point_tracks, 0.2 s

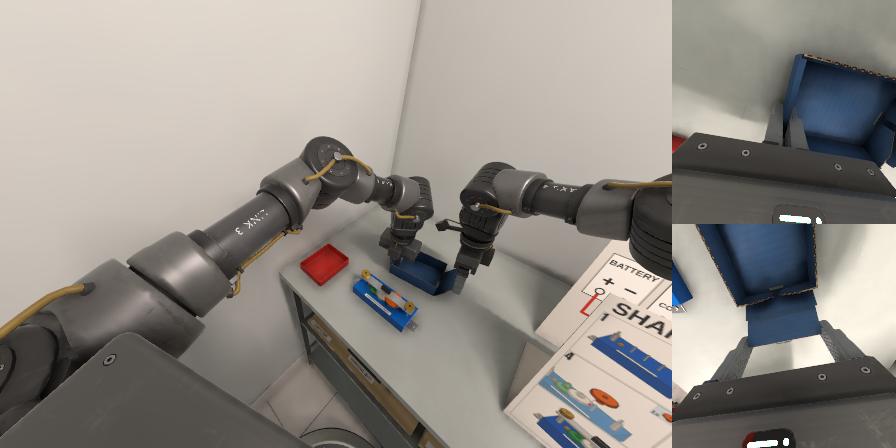R 347 144 616, 9 80 59, 60 -52 61, 93. L 191 127 725, 4 71 70, 80 40 -45, 6. Base. Camera 1435, 0 -76 -65
0: (473.1, 242.8, 0.545)
1: (455.6, 289.9, 0.582)
2: (466.2, 262.6, 0.651)
10: (400.2, 237.6, 0.641)
11: (397.7, 264.1, 0.719)
12: (390.5, 260.3, 0.731)
base: (0.000, 0.000, 0.000)

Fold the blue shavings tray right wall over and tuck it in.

0: (467.2, 237.6, 0.548)
1: (448.4, 283.5, 0.588)
2: (459.3, 257.7, 0.655)
10: (400.3, 237.7, 0.642)
11: (396.9, 264.0, 0.721)
12: (391.3, 261.0, 0.730)
